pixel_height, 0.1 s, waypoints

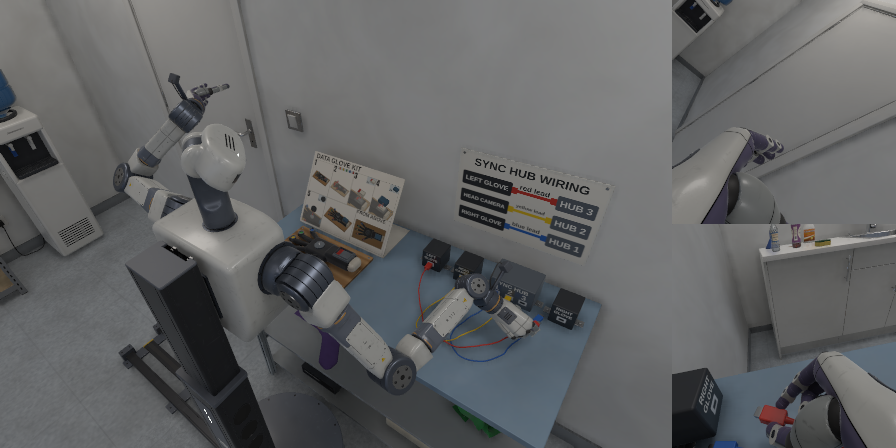R 468 1005 752, 62 74 26, 40 -2 -92, 6, tips 15 30 124, 16 58 125, 6 44 66, -10 40 58, -21 40 53. L -437 454 1344, 61 -3 79, 78 -18 -60, 96, tips 15 12 123, 21 -106 124, 4 -106 125, -13 -107 122, -28 -104 102. Base. Camera 1068, -6 62 79, 100 9 0

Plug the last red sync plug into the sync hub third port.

R527321062501489500494t500507498i501493498m500500498r500500500l501499501 L214086614 B500500500
